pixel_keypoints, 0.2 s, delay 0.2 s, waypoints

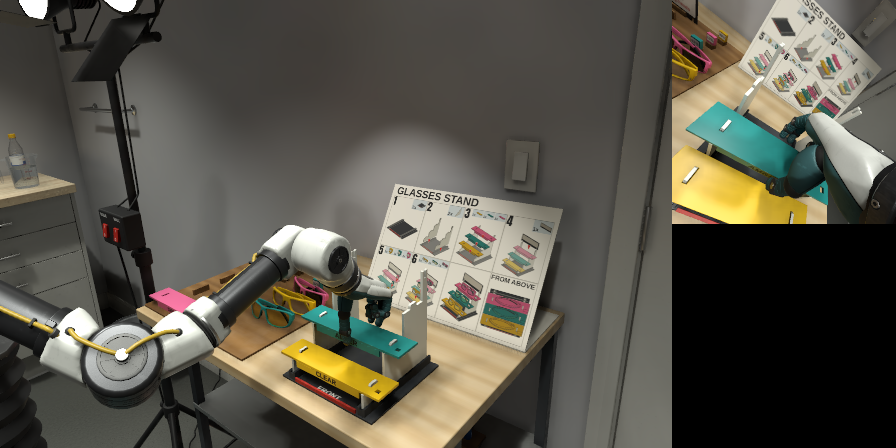R 48 192 931, 5 93 38, 68 -31 67, 65, tips 15 7 124, 24 86 125, 6 86 126, -10 41 62, -22 40 56. Base. Camera 582, -5 -95 -31

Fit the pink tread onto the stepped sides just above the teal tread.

R513528493499632489530603494t500498500i500503500m500503500r500500503l501500503 B500500500
